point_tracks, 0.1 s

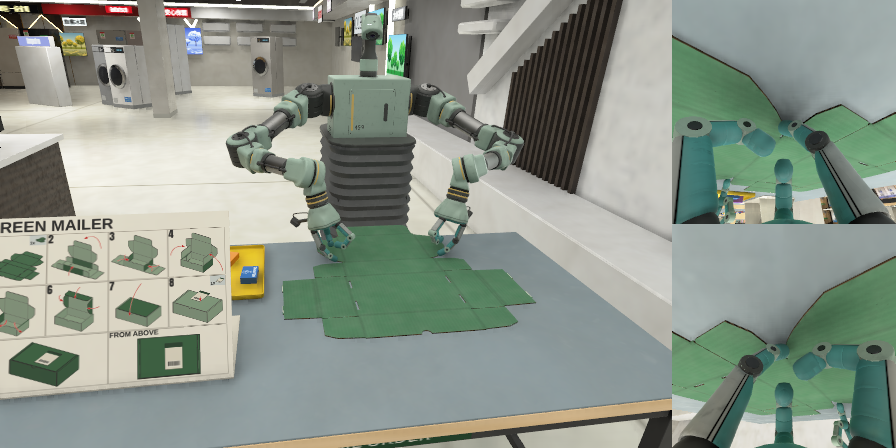R -4 88 1173, 28 93 24, 78 -37 51, 10, tips 0 -1 148, 17 9 109, -16 9 108. L 299 76 1217, -26 95 16, 92 29 -26, 10, tips 0 1 147, 16 -9 108, -17 -10 108. Base. Camera 553, 2 -92 -39
0: (321.0, 214.4, 1.145)
1: (329.3, 257.3, 1.165)
2: (337.9, 252.8, 1.181)
3: (0.000, -0.001, 0.148)
4: (0.017, 0.009, 0.109)
5: (-0.016, 0.009, 0.108)
10: (452.0, 209.2, 1.198)
11: (444.6, 251.1, 1.213)
12: (434.3, 247.9, 1.221)
13: (0.000, 0.001, 0.147)
14: (0.016, -0.009, 0.108)
15: (-0.017, -0.010, 0.108)
base: (0.000, 0.000, 0.000)

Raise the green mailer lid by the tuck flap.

0: (327.8, 208.8, 1.196)
1: (335.5, 249.9, 1.218)
2: (344.0, 245.4, 1.234)
3: (0.000, -0.002, 0.148)
5: (-0.016, 0.010, 0.108)
10: (453.1, 204.3, 1.250)
11: (446.4, 244.6, 1.266)
12: (435.4, 241.1, 1.275)
13: (0.000, 0.005, 0.149)
14: (0.017, -0.009, 0.109)
